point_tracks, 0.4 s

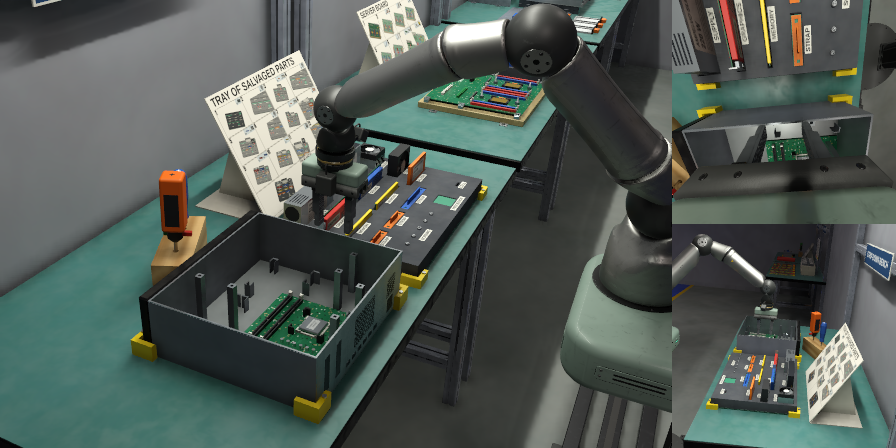R -4 -4 1375, -2 86 51, 90 24 -37, 50. Base. Camera 800, 3 -87 -49
0: (334.0, 162.4, 1.313)
1: (315.9, 216.5, 1.388)
2: (349.8, 225.6, 1.362)
base: (0.000, 0.000, 0.000)

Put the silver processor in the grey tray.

0: (323.0, 194.7, 1.236)
1: (303.7, 251.0, 1.308)
2: (339.4, 261.4, 1.283)
